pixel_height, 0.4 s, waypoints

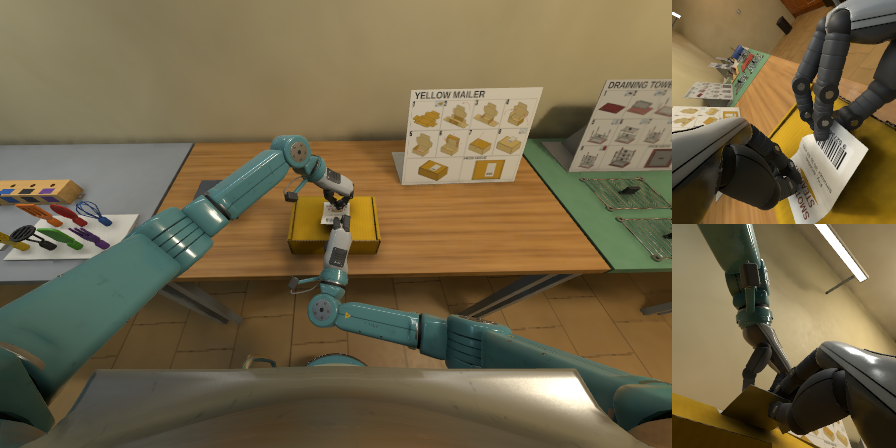R 5 482 345, 3 37 93, 33 -88 34, 0, tips 15 41 123, 21 51 125, 4 52 124. L 8 498 421, 1 99 15, -100 1 0, 0, tips 13 -43 123, 22 -46 124, 3 -49 125. Base. Head 0 55. Camera 592, 0 82 58, 100 0 0

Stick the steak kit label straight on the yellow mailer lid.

R337222110500502500500t501506498i499494498m500497499 L337211084499500501500t501496498i499499500m500501500 B500501500
